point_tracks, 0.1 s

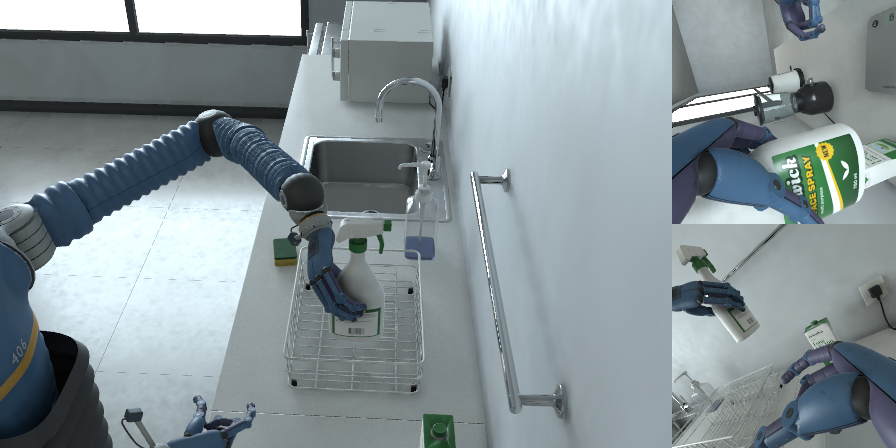R -211 337 1370, 20 -39 90, 98 9 -18, 58, tips 15 -10 141, 15 93 142, 7 34 80, -9 32 70. L 44 147 1397, 72 68 15, 34 -53 78, 61, tips 16 -1 144, 22 -78 143, 6 -75 143, -10 -73 138. Camera 1309, 0 -82 -58
0: (198.6, 446.3, 1.262)
1: (202.1, 401.0, 1.377)
2: (242.1, 406.5, 1.363)
3: (0.015, -0.010, 0.141)
4: (0.015, 0.093, 0.142)
5: (0.007, 0.034, 0.080)
6: (-0.009, 0.032, 0.070)
10: (312.4, 258.1, 1.379)
11: (364.5, 287.8, 1.428)
12: (351.2, 313.9, 1.366)
13: (0.016, -0.001, 0.144)
14: (0.022, -0.078, 0.143)
15: (0.006, -0.075, 0.143)
16: (-0.010, -0.073, 0.138)

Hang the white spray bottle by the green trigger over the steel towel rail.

0: (198.5, 446.2, 1.262)
1: (202.1, 401.0, 1.377)
2: (241.9, 406.4, 1.363)
6: (-0.009, 0.031, 0.070)
10: (335.3, 246.1, 1.360)
11: (386.6, 278.6, 1.403)
12: (376.4, 299.9, 1.352)
13: (0.015, -0.033, 0.146)
14: (0.021, -0.053, 0.137)
15: (0.005, -0.062, 0.139)
16: (-0.010, -0.065, 0.136)
